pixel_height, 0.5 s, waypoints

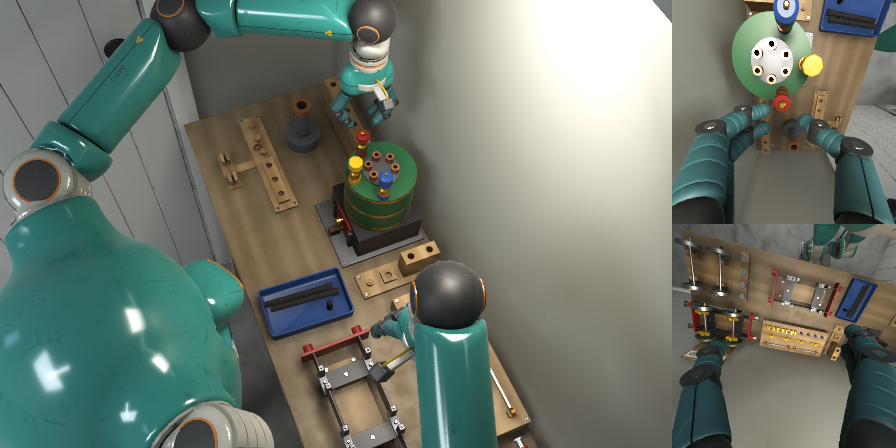R 124 873 273, 1 100 0, -61 1 80, 126, tips 0 -75 146, 12 74 147, -12 74 147. L 65 985 760, -2 100 0, -93 -1 -37, 30, tips 0 24 146, 12 -23 146, -12 -23 147. Base. Camera 1277, 2 87 48, 100 -2 0

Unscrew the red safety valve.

R418368404500500501500 L363115294500515500499t500499500i500500500m500500500 B500500500
